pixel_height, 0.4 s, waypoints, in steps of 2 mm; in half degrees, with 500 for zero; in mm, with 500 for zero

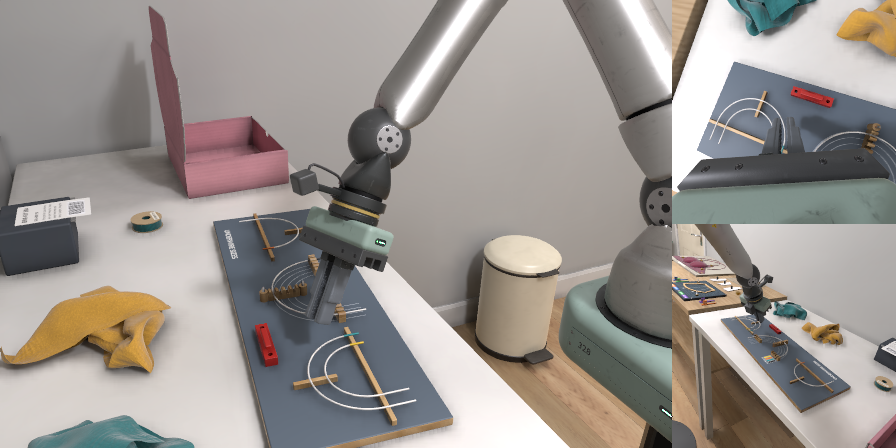R -24 421 615, -33 86 -39, -66 8 75, 7. Camera 1329, 0 44 90, 100 1 0

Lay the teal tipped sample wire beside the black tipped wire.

R325323454483544481501
